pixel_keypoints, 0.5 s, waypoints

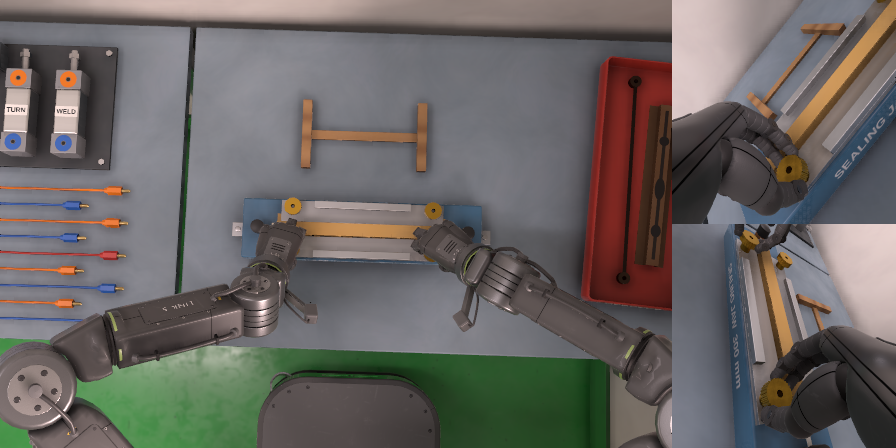R 157 48 1174, 1 11 99, -76 -65 8, 21, tips 12 22 104, 20 55 105, 5 56 105, -8 34 48, -18 34 43. L -73 40 1174, 0 11 99, -27 96 -11, 21, tips 13 -22 104, 21 -55 106, 4 -56 105, -8 -34 49, -18 -34 44. Base. Camera 1240, 0 -11 -99

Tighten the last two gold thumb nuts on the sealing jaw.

R605534499595554500594531499t504529489i498487496m500488495r499501499l500500500 L449526500447540501461530498t500475490i498516495m501512495r499498498l500499499 B500500500
